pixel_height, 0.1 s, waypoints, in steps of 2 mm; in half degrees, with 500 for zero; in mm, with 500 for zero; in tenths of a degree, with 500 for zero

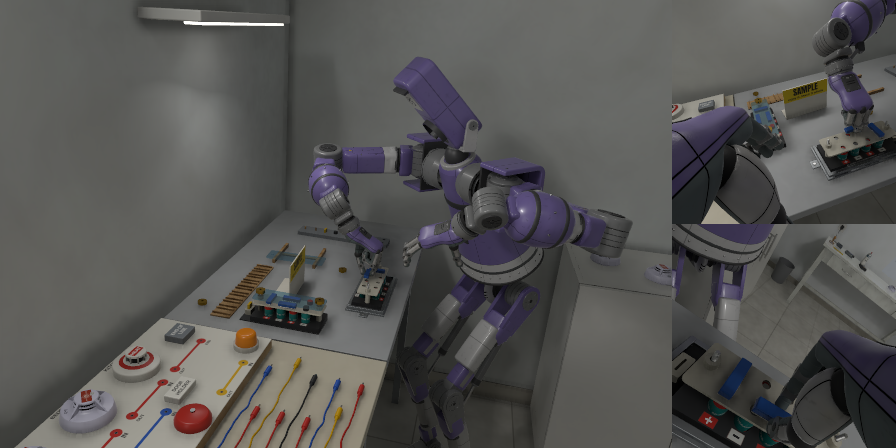R 127 681 1467, 0 100 0, 97 0 -26, 3, tips 15 34 124, 16 58 126, 7 45 63, -10 43 56. L 258 520 1205, 11 91 41, 97 0 -25, 96, tips 15 12 123, 21 -106 124, 4 -106 125, -13 -107 122. Base. Camera 1582, 2 35 94, 100 -5 0

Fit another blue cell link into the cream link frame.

R367270451500500500497t501511497i502489496m500500500r500499500 L433258531500500500500 B500500500
